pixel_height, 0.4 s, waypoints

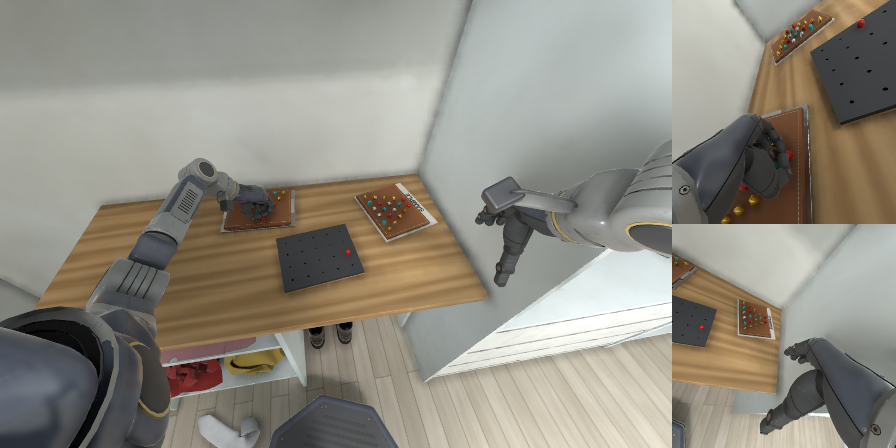R 247 322 237, 0 100 0, 18 0 98, 96, tips 15 -12 123, 21 106 124, 4 106 125, -13 107 122, -28 104 102. L -238 596 551, 0 100 0, -84 0 -54, 0, tips 18 -40 104, 19 -55 105, 6 -44 68, -10 -40 61, -22 -39 56. Base. Camera 618, 0 75 66, 100 0 0

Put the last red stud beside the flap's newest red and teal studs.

R492245297 L263211059500497500511t500513503i498489503m500500506r500499504l500500503 B500500500
